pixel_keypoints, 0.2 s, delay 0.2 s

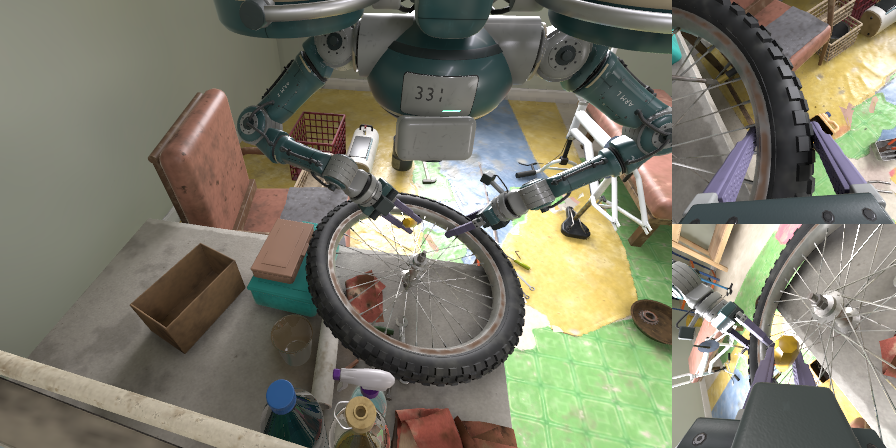R 178 -1 804, 74 46 49, -62 75 23, 21. L 329 9 936, -48 32 82, 67 -46 58, 67. Camera 718, -4 -71 -70

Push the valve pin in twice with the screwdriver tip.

R540461499577493504571503498 L656480500625493497612514502
